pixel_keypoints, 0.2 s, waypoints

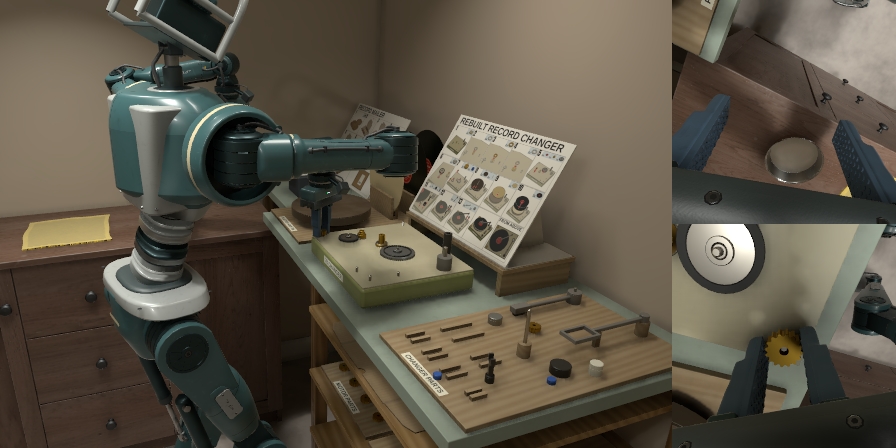R -37 16 1429, -1 94 35, -61 27 -74, 26. L -300 -235 1577, -1 94 35, -80 20 -56, 80. Base. Camera 583, 1 -94 -35

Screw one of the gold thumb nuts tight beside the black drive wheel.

R485441500489505497480511502 L392311500
